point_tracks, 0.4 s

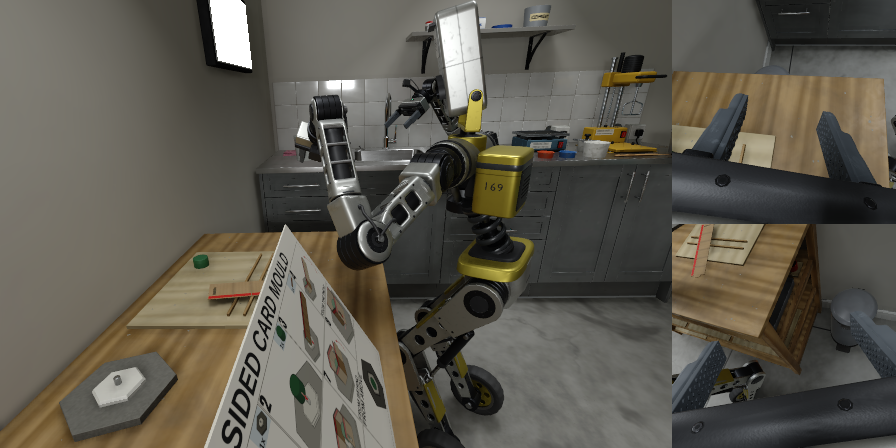R 228 -371 1270, -67 73 -14, -45 -26 86, 110. L -53 -165 899, -16 33 93, 95 29 6, 62. Base. Camera 1276, -3 -93 -36
0: (416.7, 101.7, 1.287)
1: (407.1, 123.5, 1.215)
2: (386.0, 123.4, 1.326)
10: (320.5, 134.6, 0.787)
11: (329.8, 165.3, 0.901)
12: (300.0, 155.9, 0.896)
base: (0.000, 0.000, 0.000)

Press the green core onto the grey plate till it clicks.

0: (416.7, 101.7, 1.287)
1: (407.1, 123.5, 1.214)
2: (386.0, 123.3, 1.326)
10: (297.0, 167.8, 0.816)
11: (299.8, 191.6, 0.934)
12: (270.0, 186.8, 0.906)
